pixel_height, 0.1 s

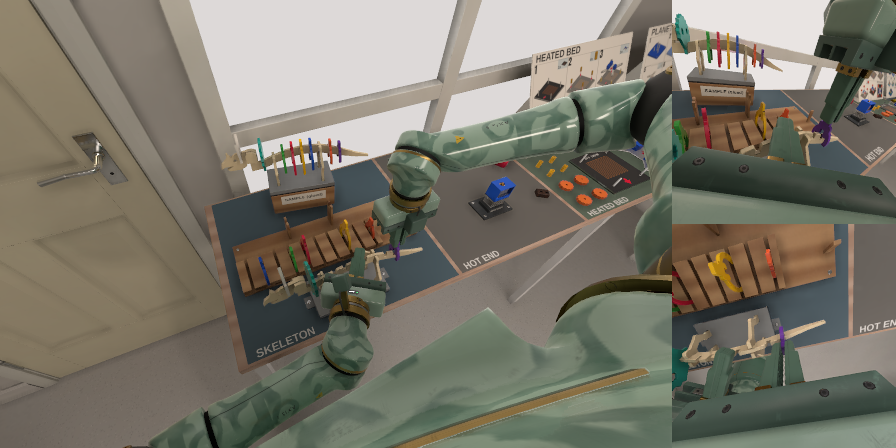R 127 510 360, 1 100 -1, 92 -1 39, 5. L 48 523 330, 17 15 97, 98 0 -17, 0. Base. Head -28 52. Camera 644, 0 79 62, 100 0 0

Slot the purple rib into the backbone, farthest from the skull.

R396240127500500500496 L358257113498500500500 B500500500
